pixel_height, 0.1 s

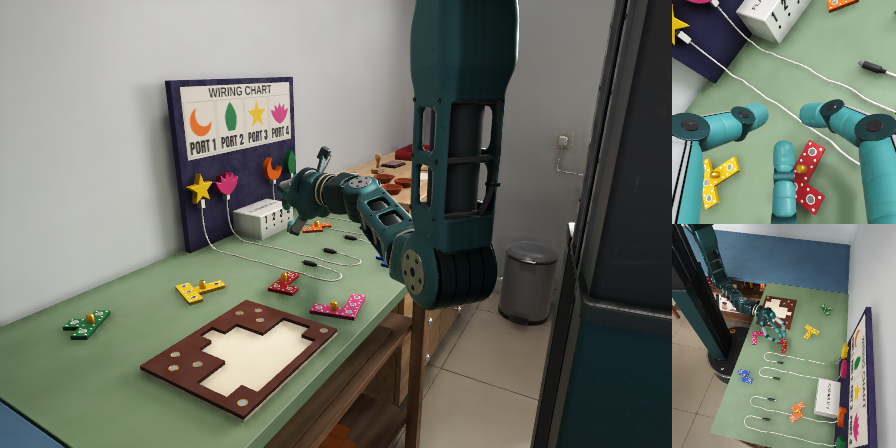R -88 292 913, -37 57 73, 68 71 -21, 30, tips 0 -23 152, 20 12 152, -20 12 152. Base. Camera 444, 0 33 95, 100 0 0

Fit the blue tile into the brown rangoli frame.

R297213150503493489501t500500500i500500500m500500500
